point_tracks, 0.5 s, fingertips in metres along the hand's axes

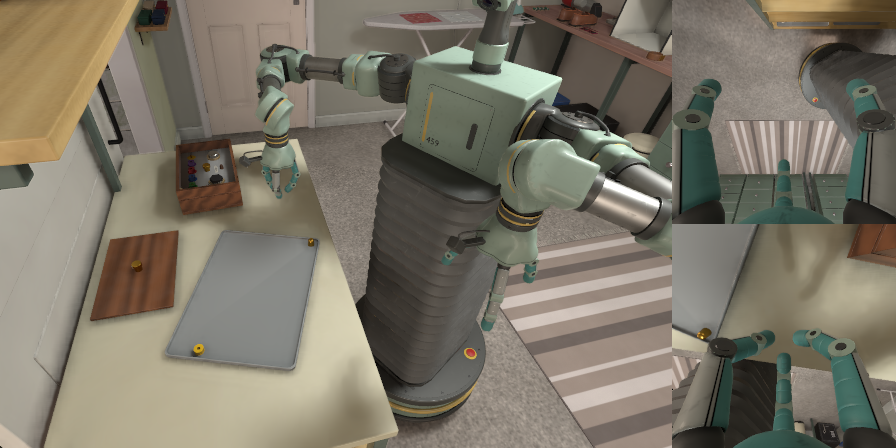R -156 -97 1112, -3 75 66, 7 -66 75, 25, tips 0 -21 146, 18 10 147, -17 10 146. L 263 105 684, -3 75 66, -69 -49 53, 142, tips 0 82 147, 71 -41 147, -71 -41 147. Base. Camera 764, 3 -75 -66
0: (276.8, 151.4, 1.032)
1: (278.0, 193.2, 1.095)
2: (280.8, 183.7, 1.128)
3 thumb: (0.000, -0.021, 0.146)
4 index: (0.018, 0.010, 0.147)
5 middle: (-0.017, 0.010, 0.146)
10: (508.5, 232.8, 0.604)
11: (447.2, 258.3, 0.727)
12: (531.3, 312.1, 0.641)
13 thumb: (0.000, 0.082, 0.147)
14 index: (0.071, -0.041, 0.147)
15 middle: (-0.071, -0.041, 0.147)
base: (0.000, 0.000, 0.000)

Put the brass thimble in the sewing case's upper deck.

0: (306.6, 185.1, 0.969)
1: (306.1, 227.4, 1.032)
2: (308.4, 216.3, 1.065)
3 thumb: (0.000, -0.020, 0.147)
4 index: (0.018, 0.010, 0.146)
5 middle: (-0.018, 0.010, 0.146)
10: (508.8, 232.9, 0.604)
11: (447.3, 258.4, 0.727)
12: (531.5, 312.2, 0.641)
